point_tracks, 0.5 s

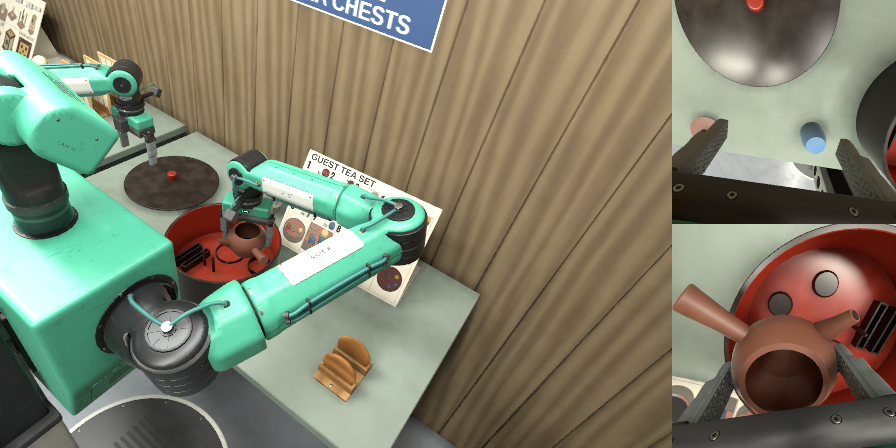R -223 34 1066, -15 74 65, -98 -18 -3, 97. L -545 -201 1172, -15 74 65, 81 47 -35, 110. Base. Camera 929, 15 -74 -66
0: (247.1, 199.4, 0.988)
1: (269.4, 240.7, 1.068)
2: (223.1, 232.5, 1.065)
10: (130.4, 110.3, 1.094)
11: (153.1, 160.0, 1.149)
12: (122.8, 140.6, 1.195)
base: (0.000, 0.000, 0.000)

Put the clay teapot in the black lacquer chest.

0: (236.5, 190.5, 1.035)
1: (249.1, 237.8, 1.091)
2: (224.3, 215.8, 1.137)
